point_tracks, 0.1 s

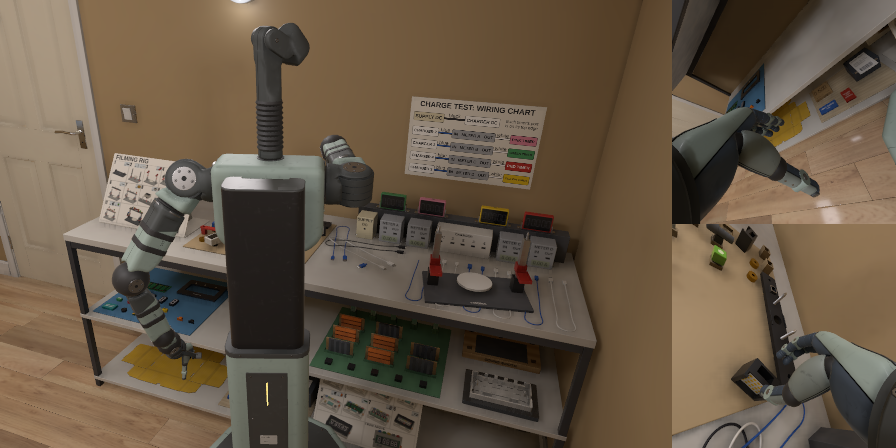R -75 -24 1933, -4 91 41, -43 -38 81, 42, tips 13 12 104, 20 66 106, 5 67 105, -8 34 55. L -495 477 1593, -2 91 41, 2 41 -91, 81, tips 13 10 103, 18 -89 104, 3 -90 105, -11 -90 102. Base. Camera 1620, 3 -92 -40
0: (317.2, 189.3, 1.883)
1: (319.7, 220.0, 1.907)
2: (313.5, 214.3, 1.958)
3: (0.013, 0.012, 0.104)
4: (0.020, 0.066, 0.106)
5: (0.005, 0.067, 0.105)
6: (-0.008, 0.034, 0.055)
10: (182.9, 336.2, 1.544)
11: (183.1, 376.0, 1.547)
12: (190.8, 355.4, 1.639)
13: (0.013, 0.010, 0.103)
14: (0.018, -0.089, 0.104)
15: (0.003, -0.090, 0.105)
16: (-0.011, -0.090, 0.102)
base: (0.000, 0.000, 0.000)

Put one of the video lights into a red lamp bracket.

0: (317.3, 190.8, 1.887)
1: (319.8, 221.4, 1.911)
2: (313.7, 215.7, 1.961)
4: (0.020, 0.065, 0.106)
10: (183.0, 336.2, 1.544)
11: (183.1, 375.9, 1.547)
12: (190.9, 355.3, 1.639)
